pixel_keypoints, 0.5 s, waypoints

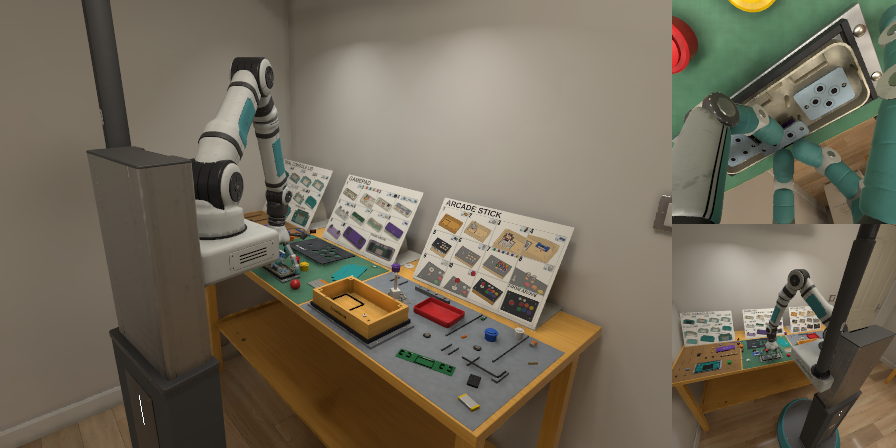R -220 145 1417, -11 97 24, -77 7 -64, 13, tips 0 -15 133, 101 -33 138, 9 11 133, -9 11 133, -102 -33 138. Base. Camera 1465, 1 -95 -31

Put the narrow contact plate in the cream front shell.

R439513502440561499434563504t500502499i500500500m499499499r500498499l500500500 B500500500
